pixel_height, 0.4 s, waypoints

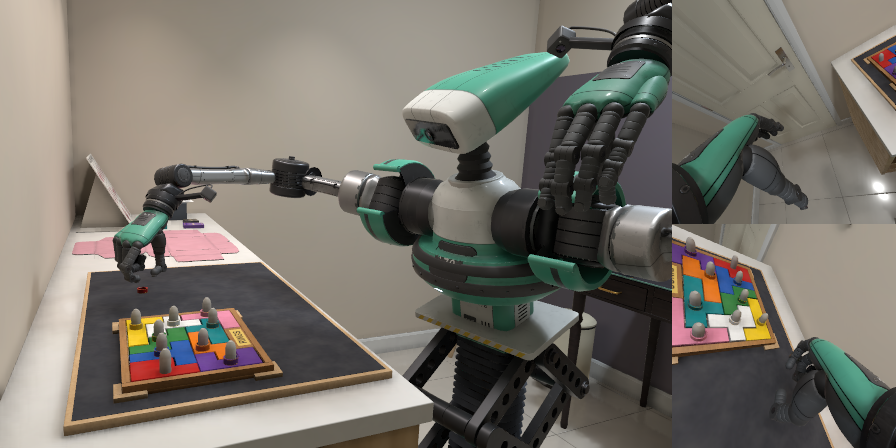R -357 277 932, 0 100 0, -36 0 -93, 19, tips 17 23 106, 17 71 107, 6 44 74, -10 41 65, -22 40 59. L 245 40 491, 0 100 0, 77 0 63, 96, tips 15 12 123, 21 -106 124, 4 -106 125, -13 -107 122, -28 -104 102. Base. Camera 348, 1 16 99, 100 -4 0

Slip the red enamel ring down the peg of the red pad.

R141275057501500500500t500500500i500500500m500500500r500499501l501499501 L582195308
